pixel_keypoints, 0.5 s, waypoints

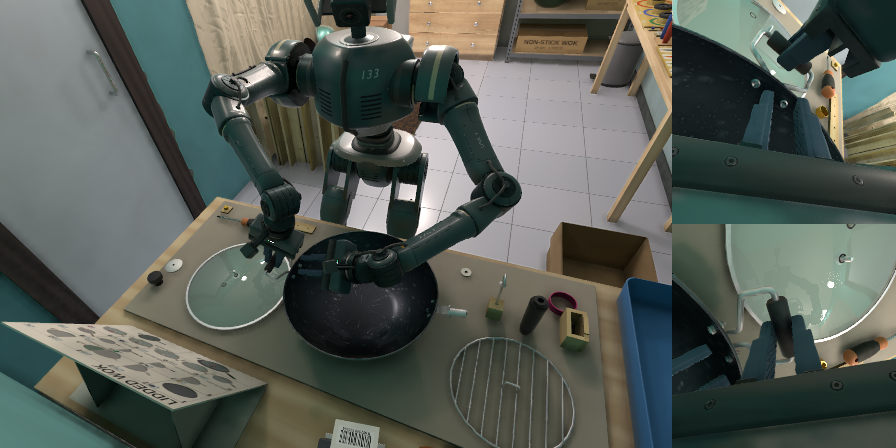R -148 84 854, -20 60 77, -90 -42 9, 17. L -71 97 842, -81 4 58, 16 -94 29, 22. Base. Camera 748, -10 -71 -69

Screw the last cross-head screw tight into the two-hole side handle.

R441507500441554501433548499 L511554499465550482475572521 B500500500
